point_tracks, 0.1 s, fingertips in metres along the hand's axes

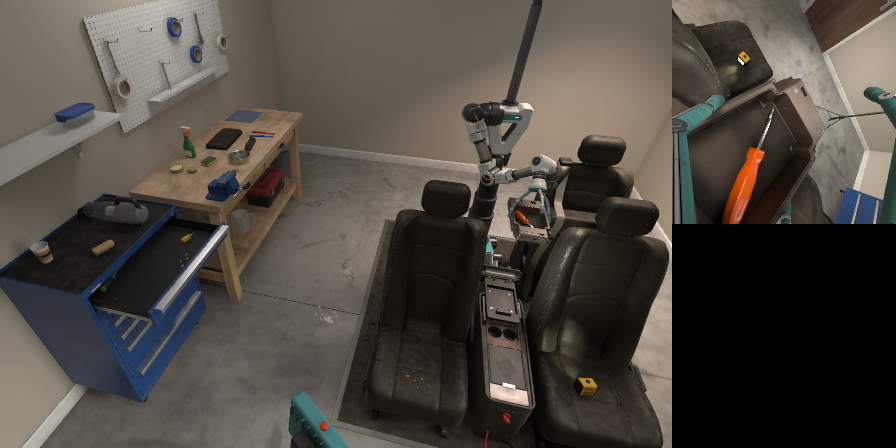R 991 -26 1943, -18 98 -8, -93 -19 -32, 175, tips 0 -102 194, 108 63 182, -99 61 189. Base. Camera 1748, 0 -80 -60
0: (535.5, 194.6, 1.953)
1: (546.9, 221.7, 1.974)
2: (517.2, 214.0, 1.912)
3 thumb: (0.000, -0.102, 0.194)
4 index: (0.108, 0.063, 0.182)
5 middle: (-0.099, 0.061, 0.189)
base: (0.000, 0.000, 0.000)

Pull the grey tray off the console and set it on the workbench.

0: (537.2, 190.3, 1.937)
1: (548.6, 217.7, 1.959)
2: (518.7, 209.8, 1.897)
3 thumb: (0.000, -0.082, 0.199)
5 middle: (-0.080, 0.041, 0.199)
